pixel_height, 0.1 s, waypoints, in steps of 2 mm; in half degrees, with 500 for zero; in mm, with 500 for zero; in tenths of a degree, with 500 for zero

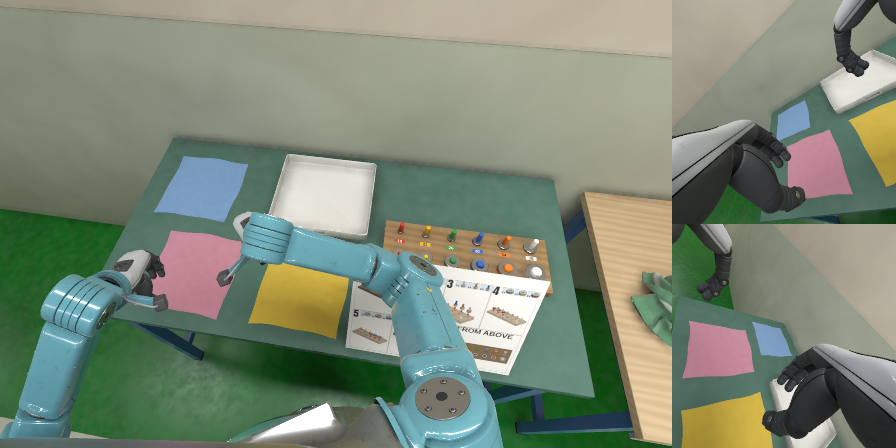R -178 667 343, 0 100 0, -50 0 87, 40, tips 15 19 124, 21 74 125, 4 74 125. L -368 667 264, 0 100 0, 25 0 -97, 40, tips 15 -20 124, 21 -74 126, 4 -74 125. Base. Camera 1834, -2 86 52, 100 2 0

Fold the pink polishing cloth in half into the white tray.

R256248584500499500499t500500500i500500500m500500500 L156284584500499500501t500499500i500500500m500500500 B542587430
